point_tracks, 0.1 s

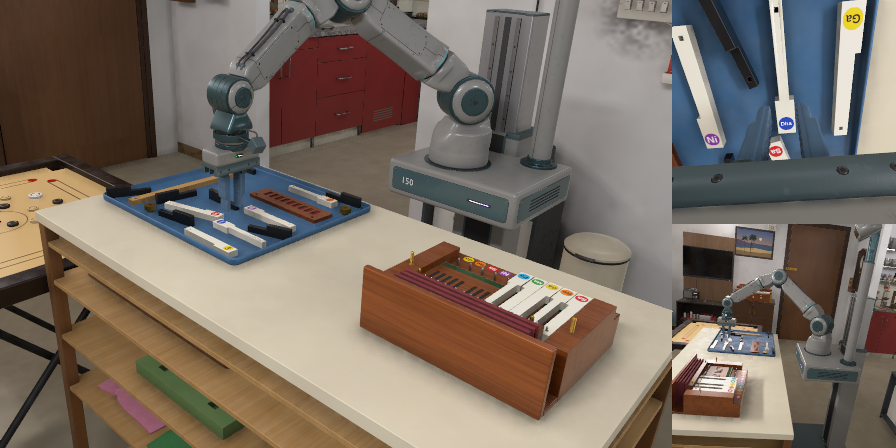R -214 -44 1292, -5 92 40, -66 27 -70, 23. Base. Camera 551, 4 -92 -39
0: (230.2, 145.3, 1.244)
1: (239.2, 199.2, 1.307)
2: (222.9, 204.2, 1.277)
base: (0.000, 0.000, 0.000)

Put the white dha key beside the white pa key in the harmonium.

0: (231.7, 148.0, 1.242)
1: (240.6, 201.7, 1.305)
2: (224.3, 206.9, 1.275)
